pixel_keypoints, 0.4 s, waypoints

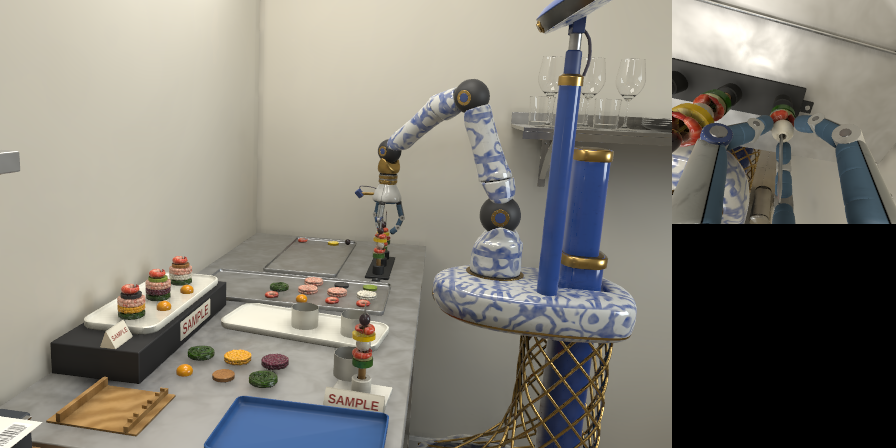R 158 18 1948, -4 98 19, 46 -15 88, 28, tips 0 -22 146, 19 11 147, -20 11 146. Base. Camera 498, 4 -98 -20

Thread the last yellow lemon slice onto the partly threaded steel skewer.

R549417497543475495550471499t500497500i504502500m498502500 B500499500
